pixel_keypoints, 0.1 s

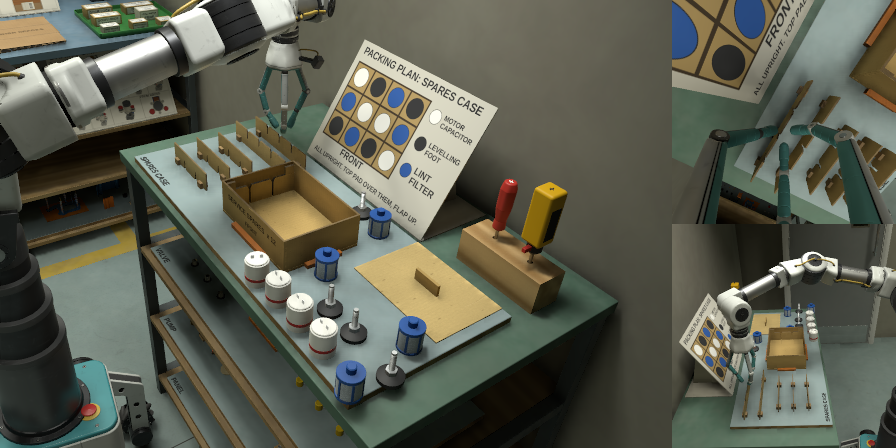R -123 -231 1483, -7 82 57, -81 29 -51, 22, tips 0 -17 199, 15 9 200, -15 9 200. Base. Camera 764, 7 -82 -57

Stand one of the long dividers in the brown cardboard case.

R448289504456357505438364503t500500500i500500500m500500500 B500500500
